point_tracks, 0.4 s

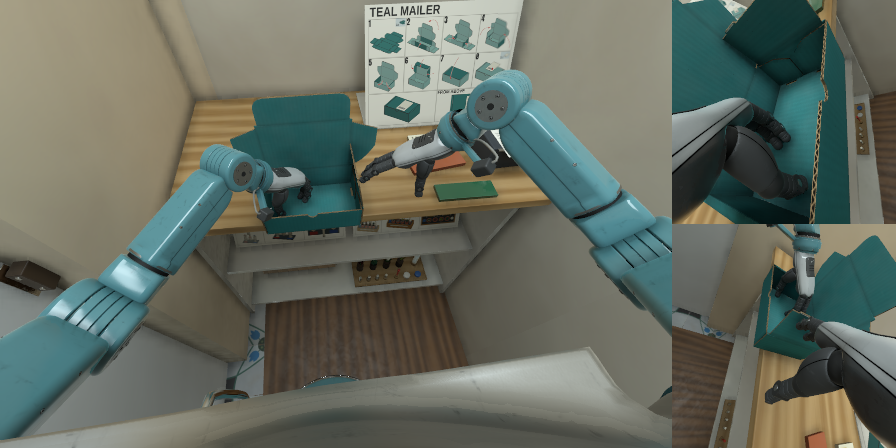R 149 -69 574, 13 59 80, -92 -22 31, 96, tips 13 29 127, 30 140 99, 5 146 109. L -101 -46 676, -3 52 85, -70 60 -39, 48, tips 14 -15 124, 21 -78 125, 4 -77 125. Base. Head -8 57. Camera 1396, 0 -55 -83
0: (414.4, 140.0, 0.478)
1: (438.4, 194.2, 0.556)
2: (380.8, 183.5, 0.592)
3: (0.013, 0.029, 0.127)
4: (0.030, 0.140, 0.099)
5: (0.005, 0.146, 0.109)
10: (286.6, 169.6, 0.574)
11: (281.5, 212.2, 0.663)
12: (303.1, 195.8, 0.689)
13: (0.014, -0.015, 0.124)
14: (0.021, -0.078, 0.125)
15: (0.004, -0.077, 0.125)
base: (0.000, 0.000, 0.000)
head: (-0.137, 0.987)

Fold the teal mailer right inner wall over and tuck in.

0: (413.9, 140.0, 0.480)
1: (436.1, 193.6, 0.558)
2: (382.2, 183.8, 0.592)
3: (0.013, 0.025, 0.127)
4: (0.028, 0.136, 0.104)
5: (0.004, 0.120, 0.125)
10: (287.0, 174.0, 0.583)
11: (281.1, 215.8, 0.670)
12: (302.0, 200.3, 0.698)
13: (0.016, -0.016, 0.124)
14: (0.021, -0.077, 0.126)
head: (-0.134, 0.987)
